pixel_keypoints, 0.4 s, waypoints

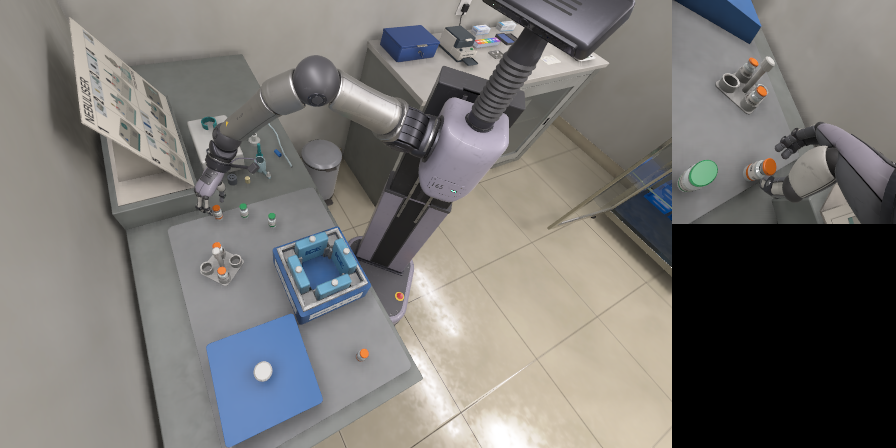R -340 -55 853, -14 54 83, -55 65 -52, 34, tips 13 16 104, 20 62 106, 5 63 105, -8 34 55. Base. Camera 806, 15 -54 -83

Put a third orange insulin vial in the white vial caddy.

R373440536386473528376487536t500505500i500492500m500495500r500500500 B500500500
